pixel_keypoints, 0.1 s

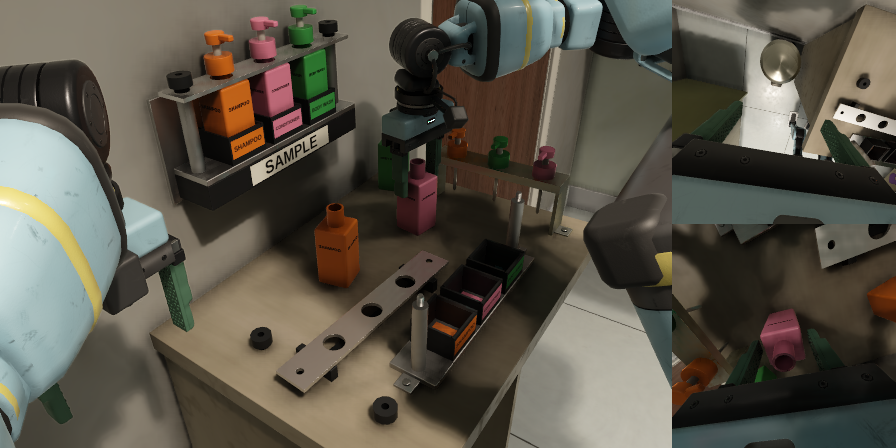R 128 -69 883, 6 84 53, -73 40 -55, 64. L -176 110 462, 6 84 54, 61 -46 65, 110. Base. Camera 1309, -6 -84 -54

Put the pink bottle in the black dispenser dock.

R581329502597421503561451500 L245517500 B500500500
